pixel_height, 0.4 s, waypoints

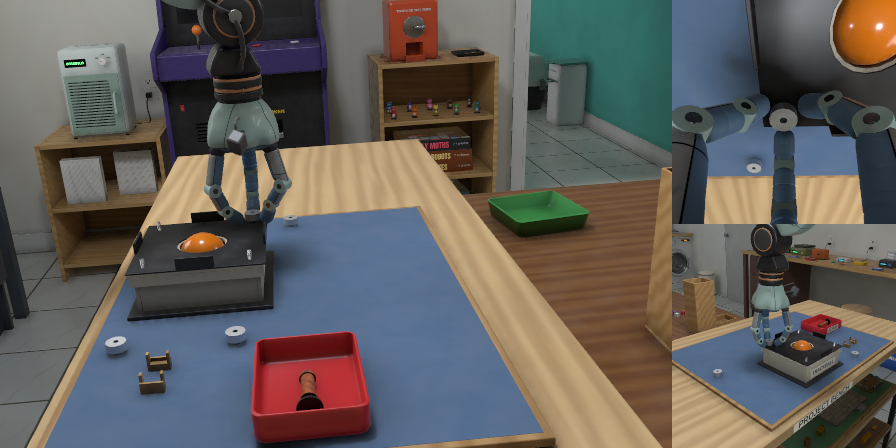R -129 305 888, 1 100 0, -89 0 45, 27, tips 0 -21 147, 18 10 146, -18 11 147. Base. Camera 388, -2 35 94, 100 6 0

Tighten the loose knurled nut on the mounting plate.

R251209084500500500477t500505500i495498500m507496499 B500500500
